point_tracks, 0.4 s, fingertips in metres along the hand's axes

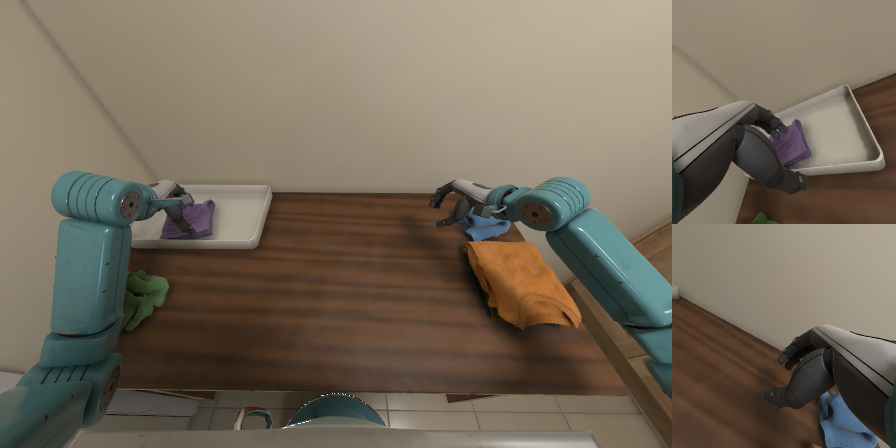R 254 -27 556, -34 49 80, 0 -85 52, 41, tips 15 19 124, 21 75 125, 4 75 125. L -349 -19 530, 3 52 85, 44 76 -48, 72, tips 15 -3 124, 21 -90 125, 4 -90 125. Base. Head 0 49. Camera 1352, 0 -66 -75
0: (478.6, 181.0, 0.460)
1: (440.3, 222.5, 0.540)
2: (434.3, 202.0, 0.572)
3 thumb: (0.015, 0.019, 0.124)
4 index: (0.021, 0.075, 0.125)
5 middle: (0.004, 0.075, 0.125)
10: (150.0, 180.5, 0.427)
11: (189.8, 230.3, 0.508)
12: (185.2, 201.2, 0.552)
13 thumb: (0.015, -0.003, 0.124)
14 index: (0.021, -0.090, 0.125)
15 middle: (0.004, -0.090, 0.125)
base: (0.000, 0.000, 0.000)
head: (-0.001, 0.849)

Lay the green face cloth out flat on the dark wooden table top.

0: (478.6, 180.9, 0.460)
1: (440.3, 222.4, 0.540)
2: (434.3, 201.9, 0.572)
3 thumb: (0.015, 0.018, 0.124)
10: (134.3, 182.0, 0.412)
11: (178.1, 234.9, 0.490)
12: (172.1, 201.6, 0.538)
13 thumb: (0.015, 0.001, 0.124)
14 index: (0.021, -0.096, 0.125)
15 middle: (0.004, -0.096, 0.125)
head: (0.001, 0.850)
